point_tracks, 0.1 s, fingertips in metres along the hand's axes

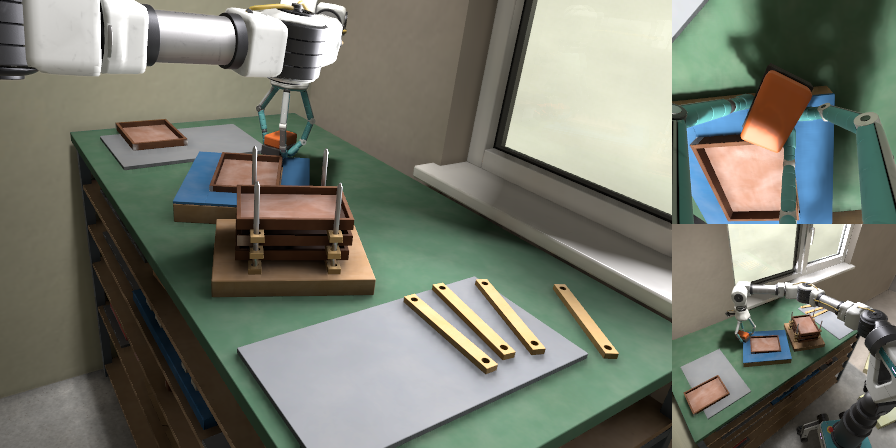R -120 -162 1282, -14 91 40, 82 33 -47, 39, tips 0 -44 198, 13 12 196, -9 13 196. Base. Camera 1290, 8 -89 -44
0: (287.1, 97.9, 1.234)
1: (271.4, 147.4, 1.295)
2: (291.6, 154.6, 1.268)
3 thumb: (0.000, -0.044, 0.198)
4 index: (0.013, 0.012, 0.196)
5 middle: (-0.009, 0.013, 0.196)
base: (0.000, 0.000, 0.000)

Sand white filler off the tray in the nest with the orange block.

0: (285.5, 97.1, 1.241)
1: (272.4, 147.3, 1.299)
2: (287.4, 152.5, 1.278)
3 thumb: (0.000, -0.005, 0.189)
4 index: (0.014, -0.010, 0.192)
5 middle: (-0.015, -0.011, 0.192)
